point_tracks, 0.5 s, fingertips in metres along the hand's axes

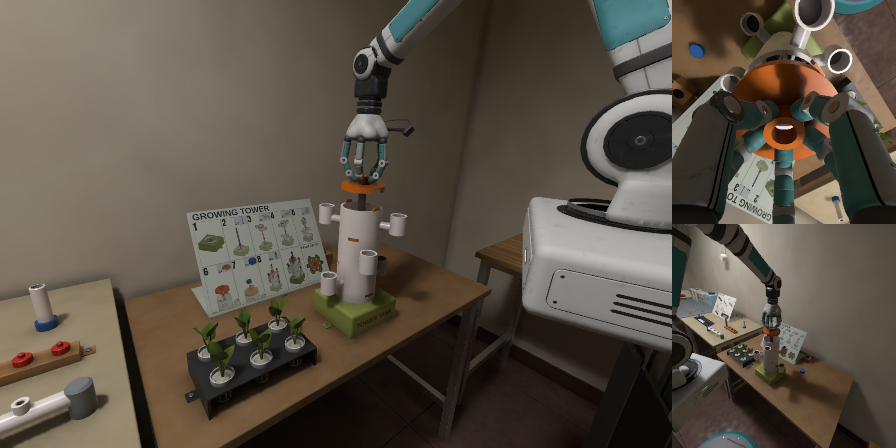R 71 -119 770, -5 95 30, -84 12 -53, 29, tips 0 -22 146, 21 -7 147, 14 19 146, -13 18 147, -22 -8 146. Base. Camera 1254, 5 -95 -30
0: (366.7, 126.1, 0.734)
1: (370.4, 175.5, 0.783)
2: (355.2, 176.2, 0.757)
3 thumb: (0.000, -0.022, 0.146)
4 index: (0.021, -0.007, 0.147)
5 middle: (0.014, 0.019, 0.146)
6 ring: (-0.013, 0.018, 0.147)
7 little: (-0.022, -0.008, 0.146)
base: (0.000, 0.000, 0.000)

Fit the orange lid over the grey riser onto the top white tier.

0: (366.0, 128.5, 0.734)
1: (368.0, 177.7, 0.780)
2: (357.3, 178.4, 0.763)
3 thumb: (0.000, -0.012, 0.141)
4 index: (0.006, -0.004, 0.139)
5 middle: (0.003, 0.008, 0.138)
6 ring: (-0.004, 0.005, 0.139)
7 little: (-0.008, -0.002, 0.139)
